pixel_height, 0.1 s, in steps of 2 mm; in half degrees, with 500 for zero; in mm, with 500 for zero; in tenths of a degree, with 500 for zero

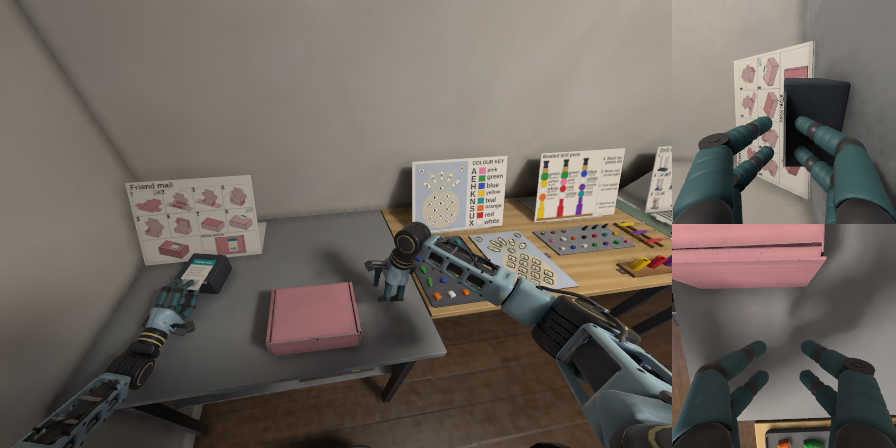R 146 596 379, -17 98 -2, -10 0 99, 35, tips 19 -26 131, 19 26 132, -19 25 131, -19 -25 131. L -451 591 386, 9 0 100, 0 100 0, 23, tips 19 19 131, 19 -20 131, -19 -19 131, -19 20 131. Base. Camera 1445, 0 66 76, 100 0 0

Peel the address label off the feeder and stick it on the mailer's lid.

R383290425i500500500 L187286427500500500492t500495500i500504500m500505500r500495500 B500500500
